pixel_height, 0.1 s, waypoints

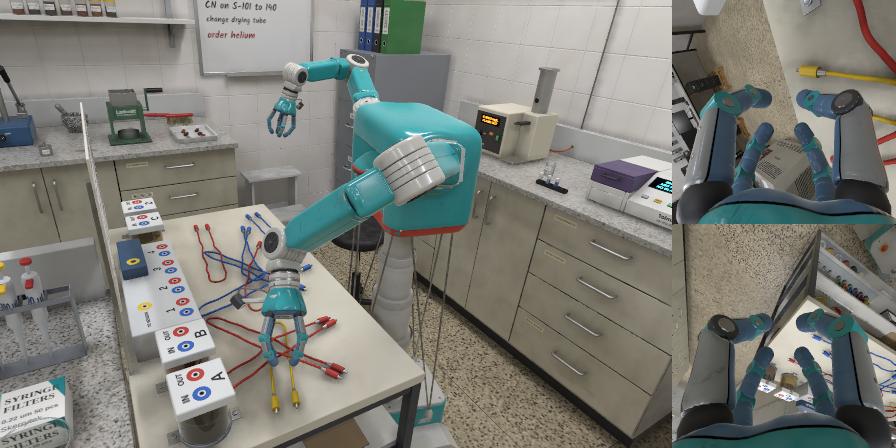R -195 404 1577, -28 96 -7, 24 0 -97, 34, tips 0 -24 124, 24 0 123, 0 24 123, -24 0 123. L -72 565 592, 6 70 -71, -74 51 44, 34, tips 0 24 123, 24 0 123, 0 -24 123, -23 0 123. Base. Camera 649, 2 44 90, 100 -4 0

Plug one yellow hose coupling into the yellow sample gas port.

R278131245500499500501i500500500m500500500r500500500 L283361080500500500499t500500501i500500500m500500500r500500500 B500500499
